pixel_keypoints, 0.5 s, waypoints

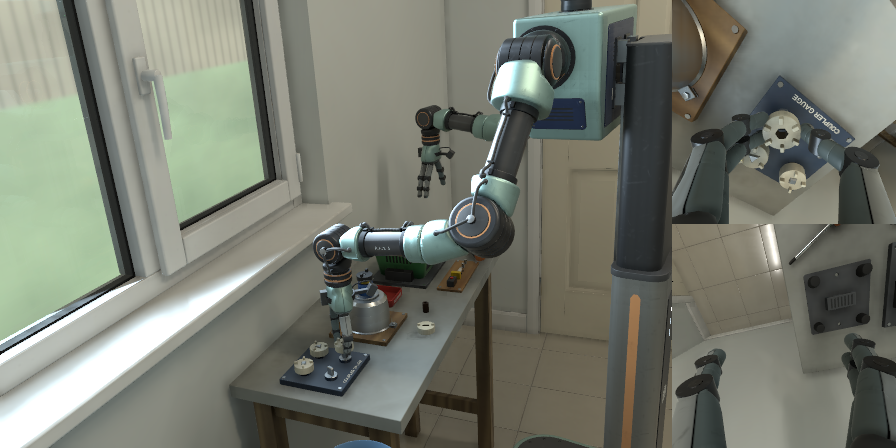R 325 -124 2046, 10 94 32, -57 32 -75, 126, tips 0 -75 146, 12 74 147, -12 74 147. L 19 262 1348, 10 94 33, 18 31 -94, 33, tips 0 24 144, 12 -24 146, -12 -26 146. Base. Camera 745, -10 -94 -33

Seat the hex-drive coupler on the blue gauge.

R594391500605435500585453500 L503609503510688508507676498t500471487i500523492m500524492 B500500501
